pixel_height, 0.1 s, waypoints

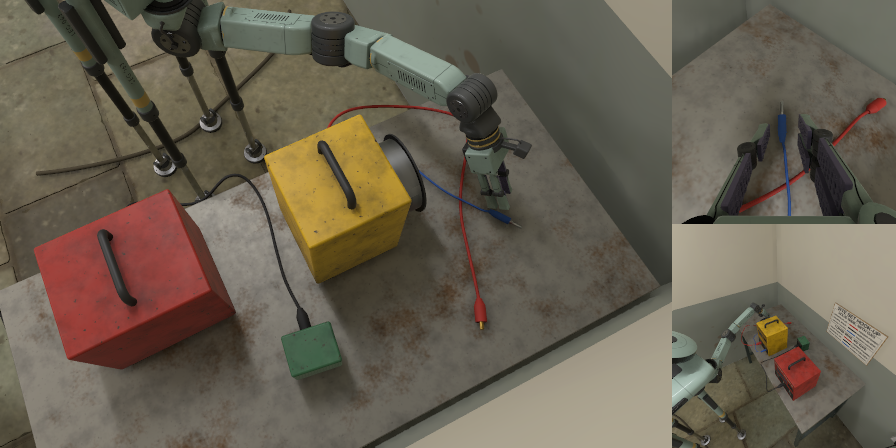R 338 998 434, 41 81 -43, -52 -18 -84, 36. Base. Camera 1082, -1 94 35, 100 1 0

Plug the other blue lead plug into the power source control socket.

R502205048 B499500500
